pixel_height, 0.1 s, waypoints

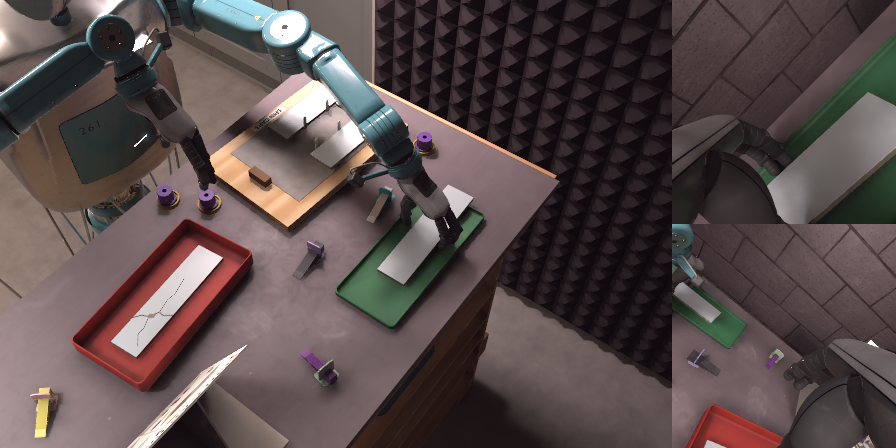R -272 880 826, 0 100 0, 69 0 -72, 96, tips 15 -12 123, 21 106 124, 4 106 125. L 132 1110 848, 3 100 3, -79 1 61, 68, tips 16 -5 124, 24 -88 126, 6 -89 125. Base. Camera 1130, -3 79 62, 100 3 0

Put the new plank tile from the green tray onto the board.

R185159250 L426229020501501500498t500497500i500502500m500502500 B500500500
